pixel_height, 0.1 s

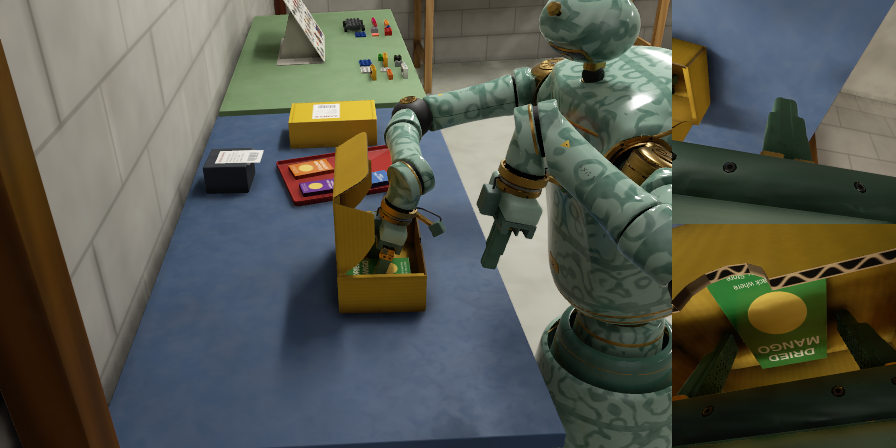R 42 749 1132, -34 94 1, -2 0 -100, 97. L 205 556 850, -26 97 -1, 2 0 -100, 0. Base. Camera 768, -2 50 87, 100 5 0

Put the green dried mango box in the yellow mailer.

R376255043500500500500 L489258213 B500500500
